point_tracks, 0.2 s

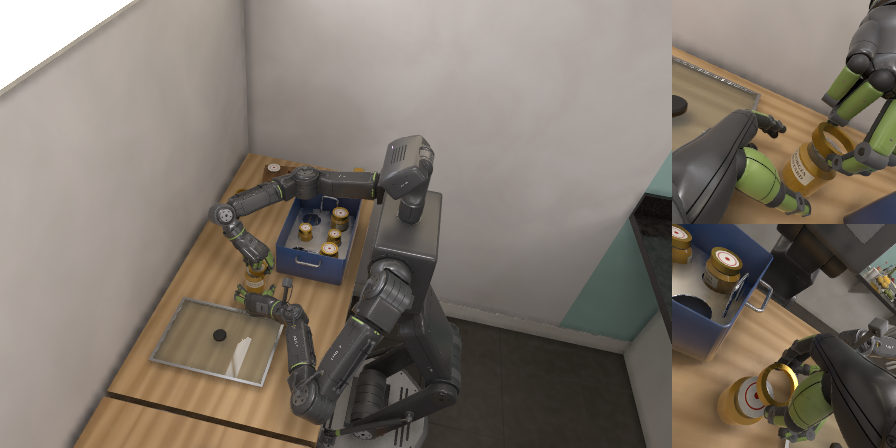R -250 135 1631, -8 73 68, 94 28 -19, 51, tips 15 14 125, 24 80 125, 6 80 125, -10 43 56, -22 42 51. L -256 207 1641, -18 -28 94, 98 -4 18, 92, tips 15 7 124, 23 -100 126, 6 -101 125, -10 -40 66, -22 -39 60. Base. Camera 1348, 9 -73 -68
0: (255.8, 238.5, 1.550)
1: (246.5, 261.9, 1.638)
2: (266.9, 268.5, 1.624)
3: (0.015, 0.014, 0.125)
4: (0.024, 0.080, 0.125)
5: (0.006, 0.080, 0.125)
6: (-0.010, 0.043, 0.056)
7: (-0.022, 0.042, 0.051)
10: (256.8, 303.7, 1.528)
11: (272.9, 286.3, 1.651)
12: (237.6, 288.7, 1.631)
13: (0.015, 0.007, 0.124)
14: (0.023, -0.100, 0.126)
15: (0.006, -0.101, 0.125)
16: (-0.010, -0.040, 0.066)
17: (-0.022, -0.039, 0.060)
base: (0.000, 0.000, 0.000)

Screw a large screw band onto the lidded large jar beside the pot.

0: (255.7, 238.6, 1.550)
1: (248.5, 262.6, 1.636)
2: (264.7, 267.9, 1.626)
3: (0.017, 0.045, 0.117)
4: (0.022, 0.064, 0.123)
5: (0.006, 0.063, 0.121)
10: (256.2, 300.2, 1.551)
11: (271.6, 283.0, 1.673)
12: (238.0, 285.3, 1.654)
13: (0.015, 0.003, 0.125)
14: (0.023, -0.099, 0.126)
15: (0.007, -0.098, 0.125)
17: (-0.021, -0.039, 0.060)
